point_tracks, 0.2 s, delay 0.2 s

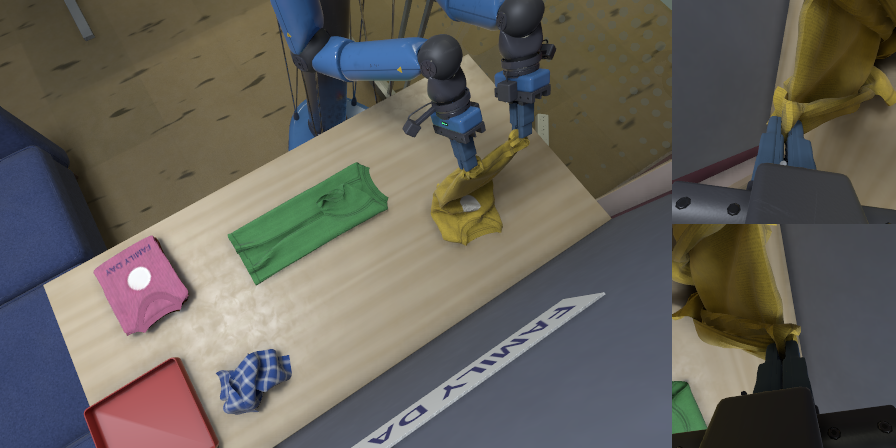R 273 -128 771, 42 72 56, 39 42 -82, 5. L 396 -200 792, 28 80 53, -39 -41 83, 7. Base. Camera 993, 0 -29 -96
0: (452.7, 110.0, 0.704)
1: (462.4, 159.6, 0.782)
2: (470.7, 163.0, 0.761)
10: (520.0, 71.6, 0.728)
11: (515.9, 127.7, 0.803)
12: (526.1, 130.2, 0.780)
base: (0.000, 0.000, 0.000)

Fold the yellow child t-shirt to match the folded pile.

0: (439.5, 106.0, 0.741)
1: (448.9, 152.9, 0.822)
2: (454.9, 155.7, 0.806)
10: (504.5, 69.7, 0.765)
11: (499.6, 122.4, 0.845)
12: (508.6, 125.3, 0.824)
